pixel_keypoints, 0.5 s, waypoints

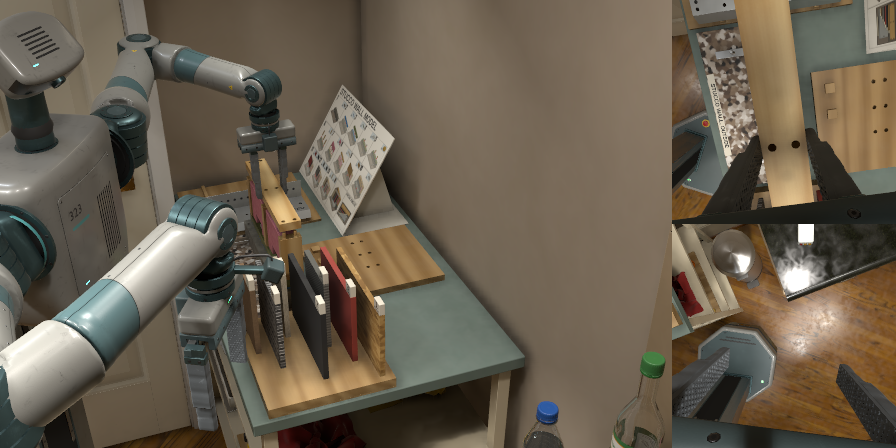R -156 226 1141, 3 86 51, -19 50 -84, 128. L -154 -80 1952, 4 86 51, 95 -19 25, 50. Base. Camera 1146, -4 -86 -51

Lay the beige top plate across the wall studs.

R379637500 L432394506447458505424464506 B500500500
